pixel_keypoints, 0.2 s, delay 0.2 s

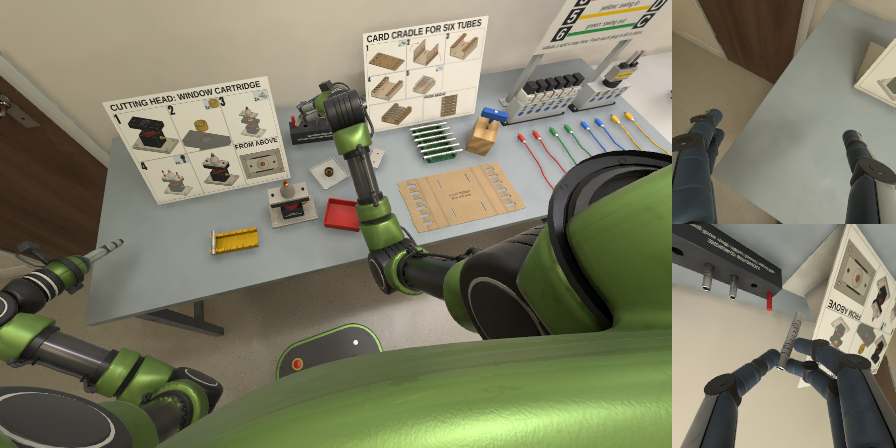R -79 -324 768, -63 -19 76, -61 72 -33, 8, tips 0 -13 146, 12 19 146, -12 7 144. L -594 91 663, -40 -10 91, 77 -57 28, 126, tips 0 75 145, 12 -74 147, -12 -74 147. Base. Camera 755, 0 -45 -89

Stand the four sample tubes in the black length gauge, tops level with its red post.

R491294600471311594470321604t500515494i500500500m500484492 L226575500281528500219584500 B500500500
